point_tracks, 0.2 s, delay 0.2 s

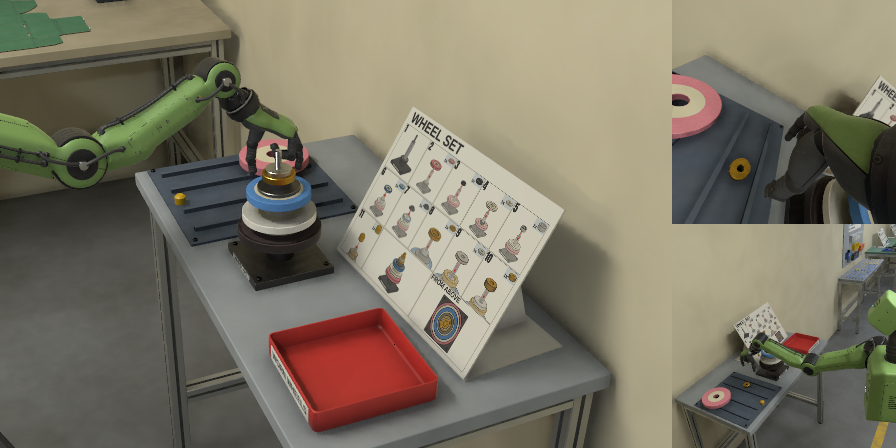R -115 -112 1816, -1 86 51, 97 -11 21, 50, tips 15 2 124, 15 91 125, 6 44 74, -10 40 66. Base. Camera 930, 2 -86 -50
0: (273.7, 106.9, 1.755)
1: (257.0, 166.3, 1.809)
2: (292.9, 162.7, 1.824)
3: (0.015, 0.002, 0.124)
4: (0.015, 0.091, 0.125)
5: (0.006, 0.044, 0.074)
6: (-0.010, 0.040, 0.066)
base: (0.000, 0.000, 0.000)

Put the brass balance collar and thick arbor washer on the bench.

0: (281.5, 82.1, 1.652)
1: (263.1, 143.3, 1.715)
2: (301.9, 143.1, 1.718)
5: (0.006, 0.043, 0.073)
6: (-0.010, 0.040, 0.065)
